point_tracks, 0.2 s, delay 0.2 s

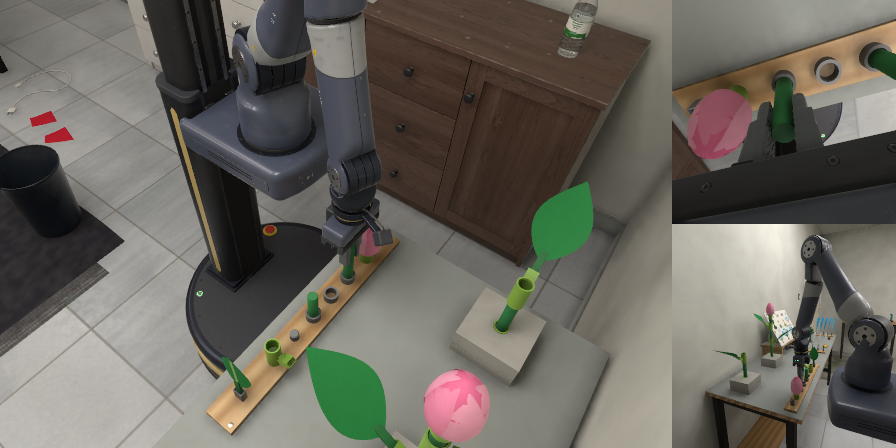R 25 58 937, -1 64 77, -61 60 -52, 19. Base. Camera 850, 2 -64 -77
0: (350.7, 211.7, 0.846)
1: (354.3, 247.0, 0.947)
2: (342.1, 260.0, 0.927)
base: (0.000, 0.000, 0.000)

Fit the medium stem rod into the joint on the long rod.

0: (362.5, 195.3, 0.800)
1: (362.0, 237.5, 0.896)
2: (355.5, 244.4, 0.886)
